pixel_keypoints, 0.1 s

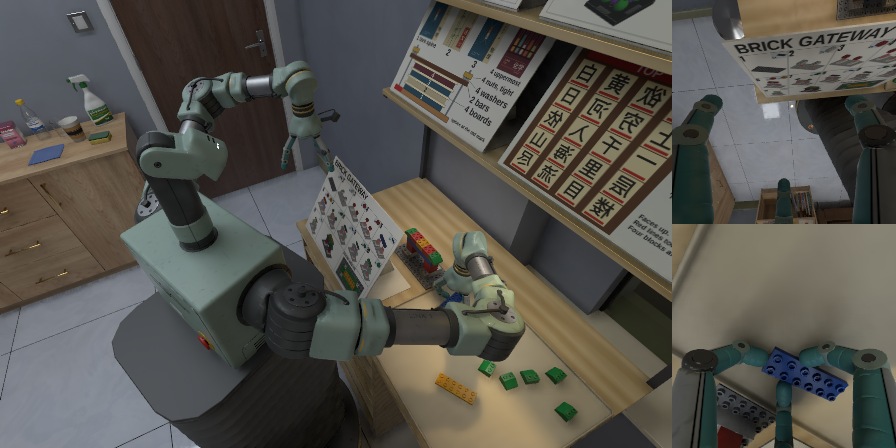R 359 227 1076, 8 71 70, -79 47 -39, 37, tips 0 -27 133, 23 13 132, -23 13 132. L -76 -198 1082, 8 71 70, 76 41 -51, 142, tips 0 82 147, 71 -41 147, -71 -41 147. Base. Camera 944, -8 -71 -70

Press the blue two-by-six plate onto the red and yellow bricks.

R624573495623602494612616497t500504500i499500500m501499500 L469347500 B500500500
